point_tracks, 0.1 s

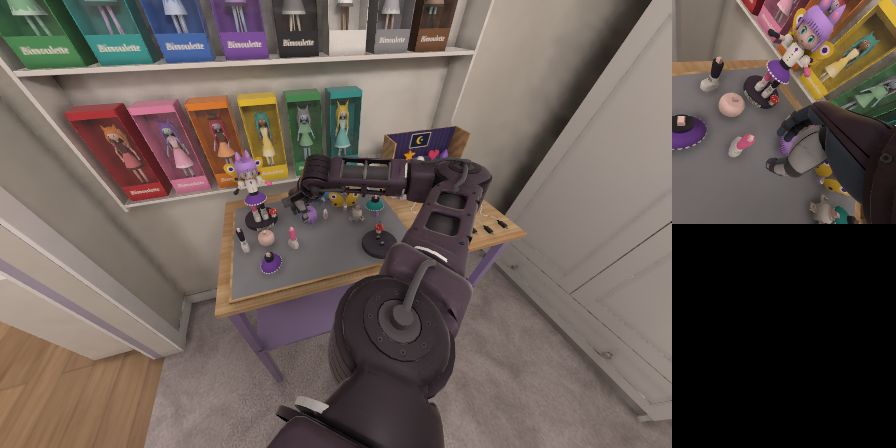R -101 -26 638, 0 73 69, -57 -56 60, 33, tips 13 17 105, 19 62 105, 5 62 105, -8 34 55, -18 33 50. Base. Head -68 43. Camera 1349, 0 -73 -69
0: (294.3, 177.5, 0.556)
1: (304.2, 219.1, 0.623)
2: (295.5, 209.1, 0.654)
3: (0.013, 0.017, 0.105)
4: (0.019, 0.062, 0.105)
5: (0.005, 0.062, 0.105)
6: (-0.008, 0.034, 0.055)
7: (-0.018, 0.033, 0.050)
base: (0.000, 0.000, 0.000)
head: (-1.184, 0.756)

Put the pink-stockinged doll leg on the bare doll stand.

0: (287.6, 182.4, 0.563)
1: (298.4, 222.9, 0.630)
2: (289.4, 213.1, 0.661)
4: (0.020, 0.062, 0.105)
7: (-0.017, 0.033, 0.050)
